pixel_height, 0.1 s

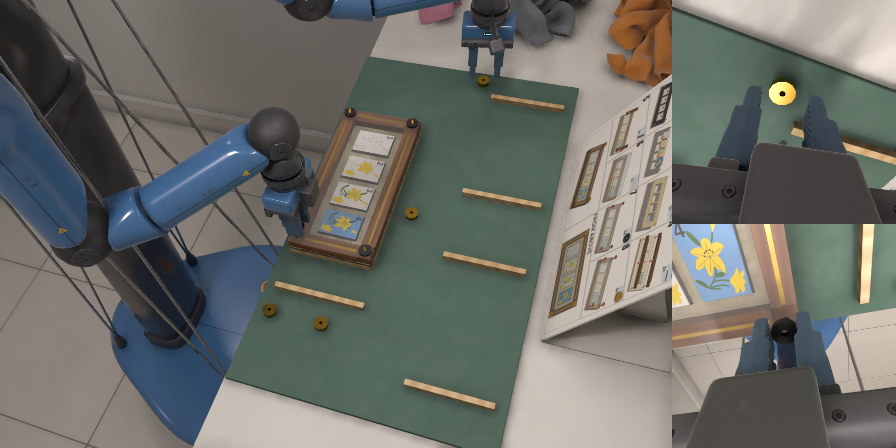R -177 982 694, 0 100 0, -33 0 -94, 21. L 179 1021 1064, -1 100 -1, 99 1 -17, 36. Base. Camera 1074, -9 82 57, 99 11 0

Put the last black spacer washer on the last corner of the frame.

R296222093500500500479 L483072042501500499500 B500500500
